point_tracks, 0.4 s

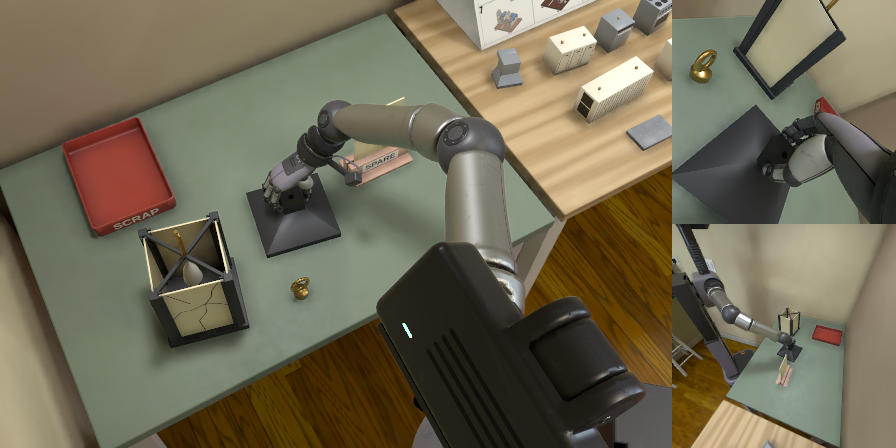R -80 -40 1354, 2 52 85, -95 28 -15, 34, tips 12 16 104, 17 62 105, 4 63 106, -11 63 102. Base. Camera 2002, -1 -51 -86
0: (286.0, 162.1, 1.251)
1: (305.1, 196.8, 1.358)
2: (276.7, 205.1, 1.350)
3: (0.012, 0.016, 0.104)
4: (0.017, 0.062, 0.105)
5: (0.004, 0.063, 0.106)
6: (-0.011, 0.063, 0.102)
base: (0.000, 0.000, 0.000)

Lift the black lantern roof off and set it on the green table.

0: (286.2, 162.6, 1.252)
1: (305.7, 197.0, 1.359)
2: (276.5, 205.6, 1.351)
3: (0.012, 0.014, 0.104)
4: (0.017, 0.064, 0.105)
5: (0.004, 0.065, 0.106)
6: (-0.011, 0.065, 0.102)
